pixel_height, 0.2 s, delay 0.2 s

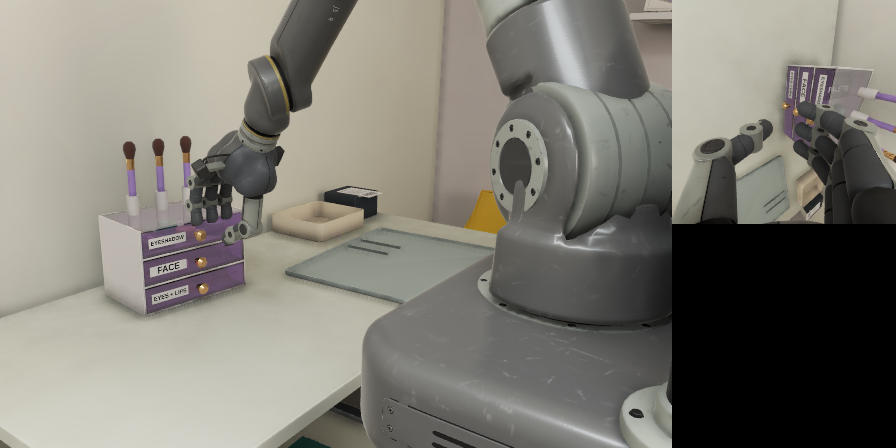R -187 274 999, -39 84 38, -61 -55 58, 30, tips 0 -28 176, 30 26 178, 0 25 178, -30 26 178. Base. Camera 460, 0 26 96, 100 -1 0

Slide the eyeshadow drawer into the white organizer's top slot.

done
